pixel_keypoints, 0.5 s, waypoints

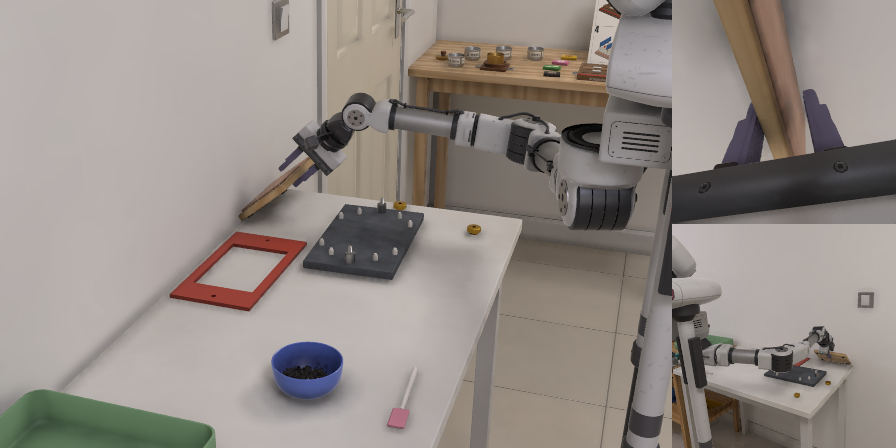R -98 -112 2072, -66 56 50, -67 -74 -7, 36. Base. Camera 825, 0 -91 -41

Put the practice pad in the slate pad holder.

R489370498456424497450414499 B500500500
